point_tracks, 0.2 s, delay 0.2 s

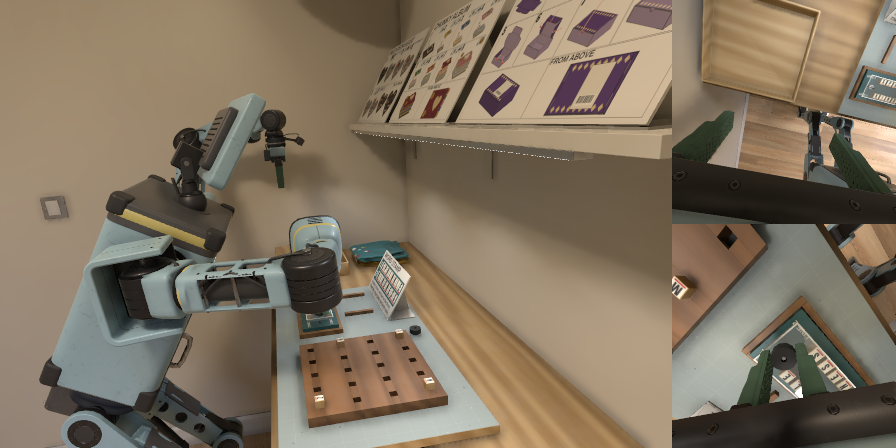R -44 218 1102, 8 97 24, -93 -2 36, 27. L -191 -144 1482, 8 97 24, 16 23 -96, 110. Base. Camera 554, -8 -97 -24
0: (313.9, 264.0, 1.073)
1: (326.4, 309.1, 1.094)
2: (309.7, 307.5, 1.111)
10: (275.6, 146.0, 1.453)
11: (280.3, 183.8, 1.419)
12: (278.9, 178.8, 1.544)
base: (0.000, 0.000, 0.000)

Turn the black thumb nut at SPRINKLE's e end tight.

0: (313.5, 264.2, 1.073)
1: (319.9, 311.6, 1.083)
2: (315.4, 305.3, 1.121)
10: (275.6, 146.0, 1.453)
11: (280.2, 183.8, 1.419)
12: (278.9, 178.8, 1.544)
